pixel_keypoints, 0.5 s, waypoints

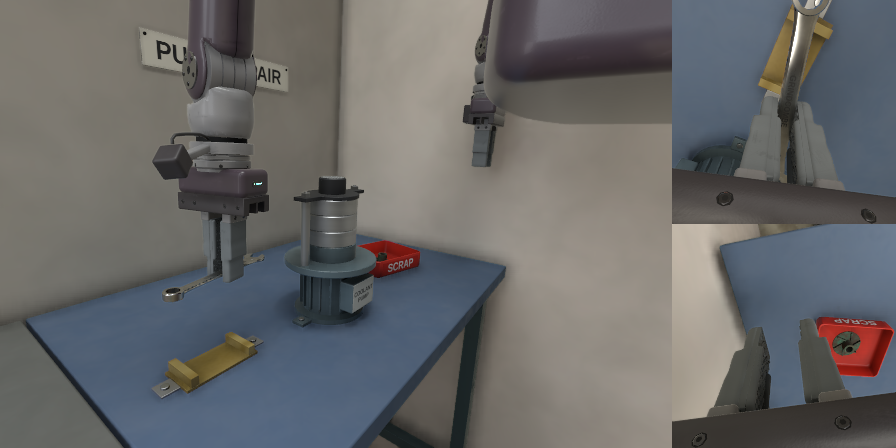R 312 -135 739, -3 97 22, -60 16 -78, 26. L -136 55 426, -4 98 20, -92 -11 38, 12. Base. Camera 276, 3 -97 -23

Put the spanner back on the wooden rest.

R651317500 L381534529377666526387674526 B500500500
